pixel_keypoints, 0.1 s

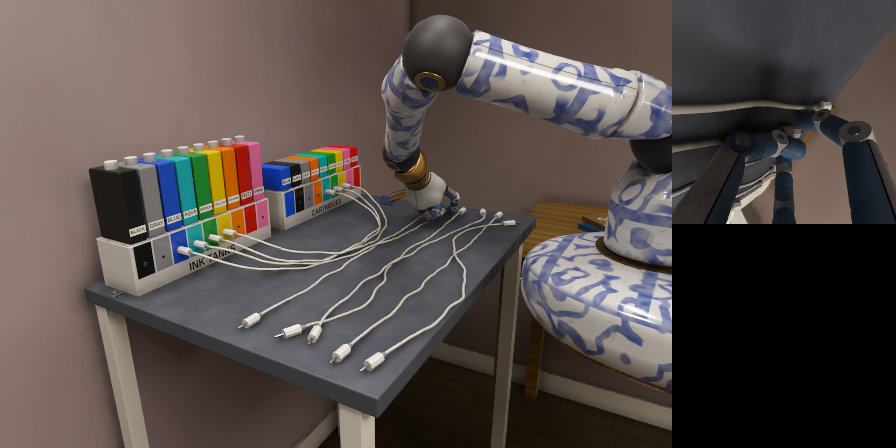R 243 -25 1161, 46 46 76, 38 -87 30, 24, tips 0 14 126, 20 12 146, -19 11 147. Base. Camera 352, -4 -95 -31

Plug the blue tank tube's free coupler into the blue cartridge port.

R585445501599495502604475500t500498503i500501501m500501500 B500500500
